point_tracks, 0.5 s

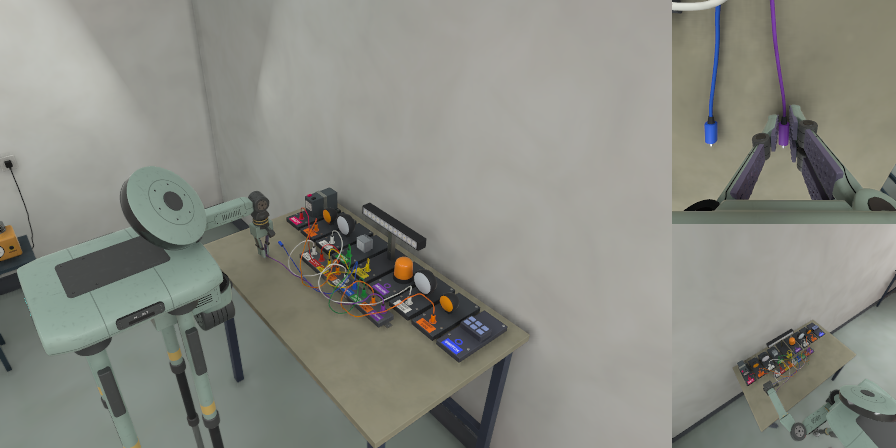R -305 116 2168, 2 84 55, -75 37 -55, 12. Base. Camera 1301, -1 -84 -55
0: (260.5, 226.8, 2.103)
1: (266.4, 248.8, 2.177)
2: (260.1, 251.9, 2.159)
base: (0.000, 0.000, 0.000)

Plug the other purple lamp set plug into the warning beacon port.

0: (259.8, 231.1, 2.007)
1: (266.8, 255.3, 2.072)
2: (263.3, 257.8, 2.059)
